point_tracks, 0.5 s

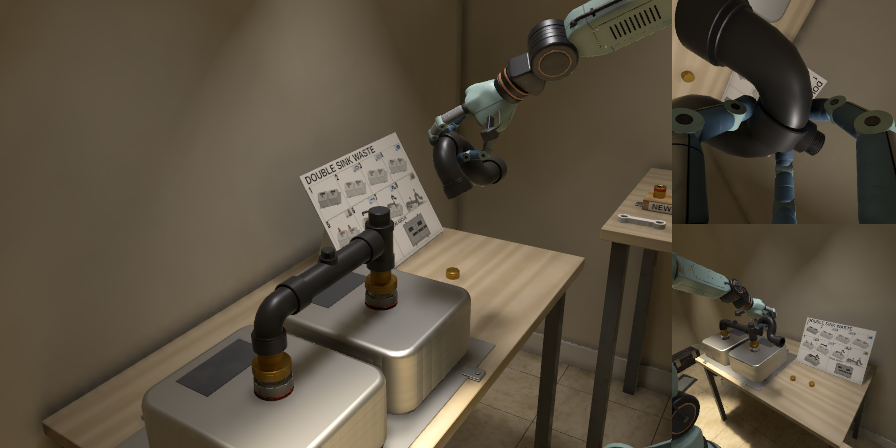R 207 -151 1202, -55 50 67, -60 -79 10, 46, tips 0 -35 146, 25 16 145, -24 15 145. Base. Camera 725, -5 -92 -39
0: (492.8, 100.7, 1.121)
1: (457.9, 155.3, 1.198)
2: (435.9, 127.6, 1.205)
3: (0.000, -0.035, 0.146)
4: (0.025, 0.016, 0.145)
5: (-0.024, 0.015, 0.145)
base: (0.000, 0.000, 0.000)

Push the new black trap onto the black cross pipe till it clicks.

0: (486.7, 107.9, 1.078)
1: (435.1, 145.8, 1.161)
2: (423.6, 119.8, 1.156)
3: (0.000, -0.004, 0.133)
4: (-0.004, -0.008, 0.126)
5: (0.005, -0.007, 0.126)
